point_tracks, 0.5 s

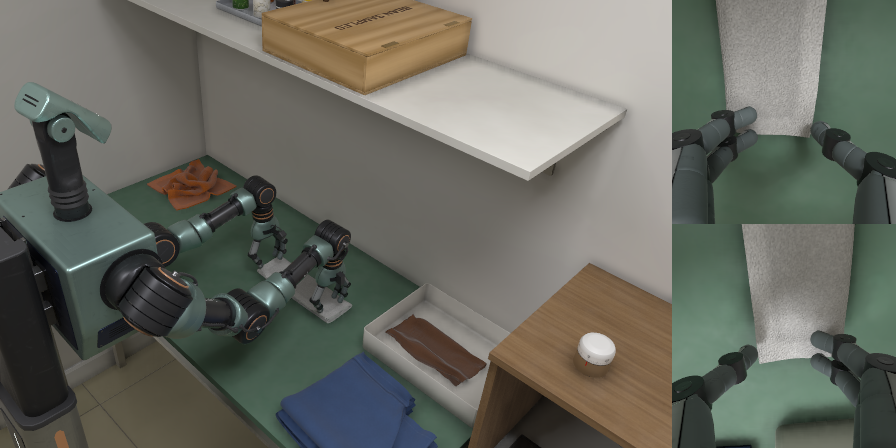R -19 212 1755, -5 77 64, 71 -42 56, 48, tips 0 -33 146, 12 32 147, -12 32 147. L -197 102 1898, 5 82 57, -71 43 -56, 48, tips 0 33 145, 12 -32 147, -12 -32 146. Base. Camera 1243, 4 -81 -58
0: (329.7, 269.2, 1.679)
1: (318.9, 307.1, 1.737)
2: (336.7, 294.9, 1.774)
3: (0.000, -0.033, 0.146)
4: (0.012, 0.032, 0.147)
5: (-0.012, 0.032, 0.147)
10: (263.4, 224.2, 1.830)
11: (258.9, 262.9, 1.879)
12: (276.7, 252.2, 1.917)
13: (0.000, 0.033, 0.145)
14: (0.012, -0.032, 0.147)
15: (-0.012, -0.032, 0.146)
base: (0.000, 0.000, 0.000)

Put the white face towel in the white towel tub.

0: (321.6, 267.4, 1.671)
1: (311.3, 305.2, 1.731)
2: (329.4, 292.6, 1.769)
4: (0.012, 0.033, 0.147)
10: (260.3, 225.7, 1.812)
11: (256.5, 264.7, 1.862)
12: (274.6, 253.5, 1.900)
15: (-0.012, -0.032, 0.147)
